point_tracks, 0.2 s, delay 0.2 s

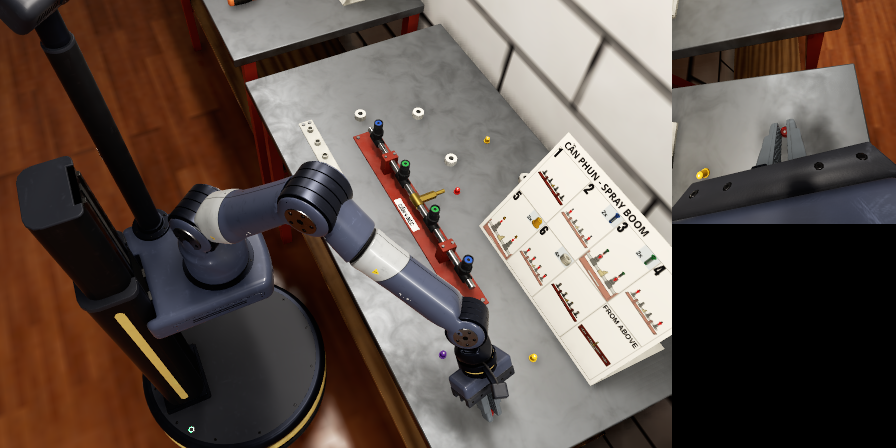R 293 353 1056, 31 83 46, -82 48 -31, 11. Base. Camera 1130, 0 -54 -84
0: (477.9, 364.9, 1.001)
1: (496.3, 405.4, 1.061)
2: (484.3, 414.9, 1.052)
base: (0.000, 0.000, 0.000)

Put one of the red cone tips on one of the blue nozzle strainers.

0: (468.7, 314.0, 1.012)
1: (489.5, 353.5, 1.076)
2: (480.4, 363.3, 1.065)
